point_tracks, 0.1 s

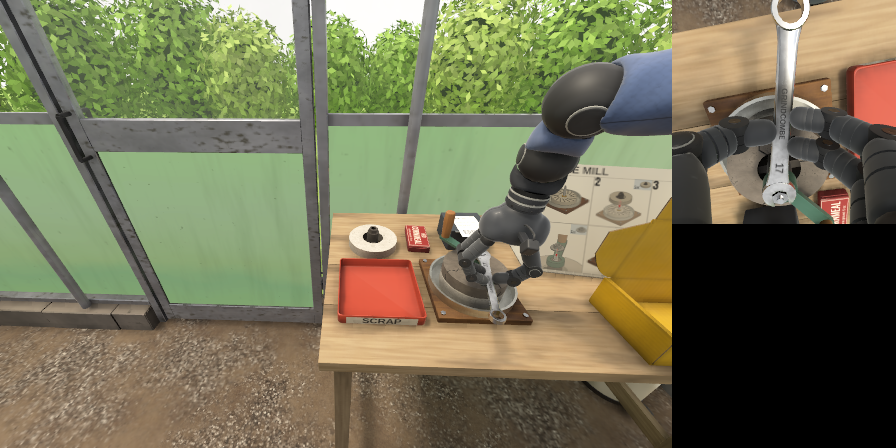R 318 116 576, -5 83 55, -96 -19 21, 10, tips 0 -18 159, 15 14 160, -15 14 161. Base. Head 7 32. Camera 1333, 0 -84 -54
0: (509.3, 231.7, 0.510)
1: (494.3, 280.1, 0.572)
2: (479.1, 276.8, 0.579)
3: (0.000, -0.018, 0.159)
4: (0.015, 0.014, 0.160)
5: (-0.015, 0.014, 0.161)
base: (0.000, 0.000, 0.000)
head: (0.120, 0.566)

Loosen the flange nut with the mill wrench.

0: (512.5, 231.6, 0.509)
1: (494.5, 279.6, 0.573)
2: (484.4, 277.7, 0.576)
3: (0.000, -0.005, 0.151)
4: (0.015, 0.004, 0.154)
5: (-0.015, 0.004, 0.155)
